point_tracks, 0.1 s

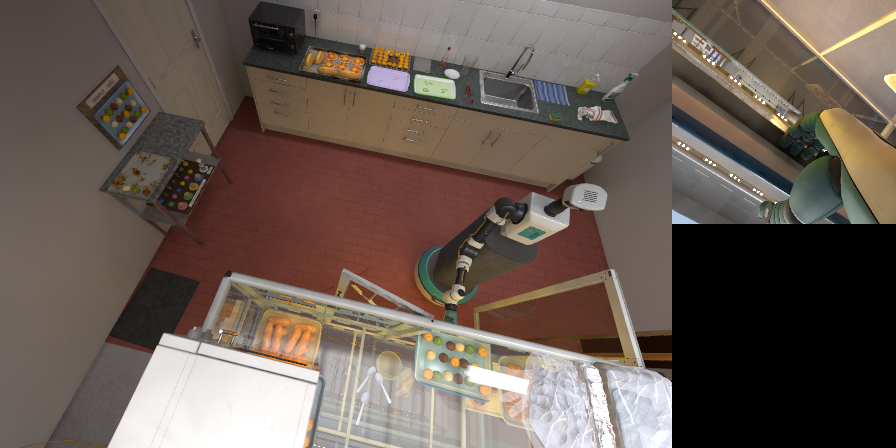R 620 589 1384, -11 34 -94, -22 91 35, 62, tips 15 8 125, 21 85 125, 4 85 125, -12 86 122, -28 88 109. Base. Camera 1612, 6 -44 -89
0: (444.4, 317.6, 1.496)
1: (453.6, 326.9, 1.369)
2: (447.9, 338.6, 1.398)
3: (0.015, 0.008, 0.125)
4: (0.021, 0.085, 0.125)
5: (0.004, 0.085, 0.125)
6: (-0.012, 0.086, 0.122)
7: (-0.028, 0.088, 0.109)
base: (0.000, 0.000, 0.000)

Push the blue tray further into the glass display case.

0: (444.4, 316.8, 1.498)
1: (453.7, 325.9, 1.372)
2: (447.9, 337.6, 1.401)
4: (0.020, 0.086, 0.126)
7: (-0.027, 0.087, 0.109)
